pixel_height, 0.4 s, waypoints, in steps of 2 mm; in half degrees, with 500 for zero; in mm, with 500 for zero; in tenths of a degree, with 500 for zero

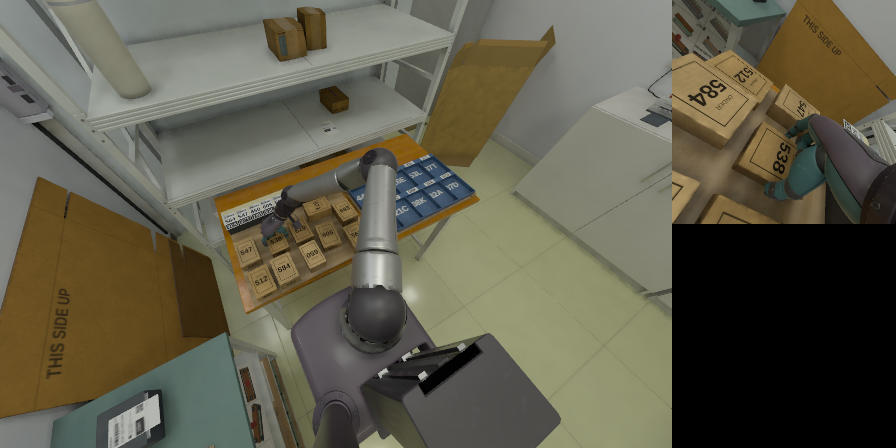R -251 819 467, 0 100 0, -88 0 -47, 50, tips 15 2 124, 15 89 126, 6 45 63, -10 43 56, -22 42 51. Base. Camera 1619, 0 83 56, 100 0 0

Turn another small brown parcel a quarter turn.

R274237411501500500508t500494500i500506500m500499500r500500501l501499501 B500500500
